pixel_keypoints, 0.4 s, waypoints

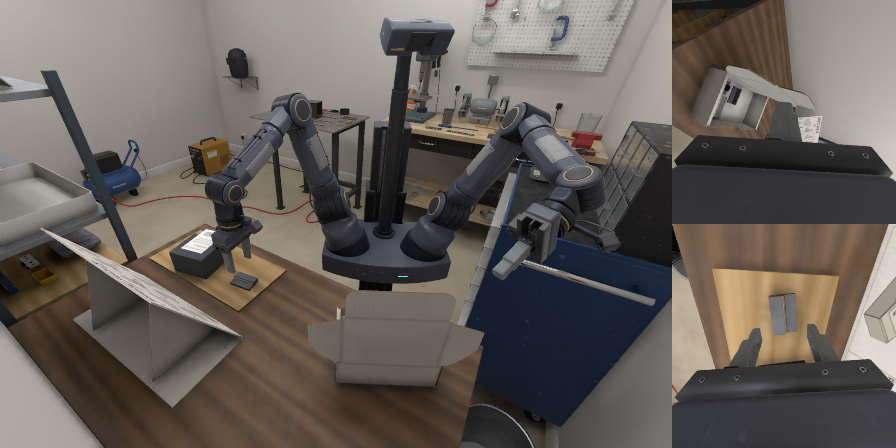R -274 106 852, -1 84 54, -40 49 -77, 60. L 294 83 532, -74 66 -13, -41 -59 -69, 0. Base. Camera 640, 1 -84 -53

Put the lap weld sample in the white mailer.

R402533545417569540400595543 L707501500663563497664573503 B500500500
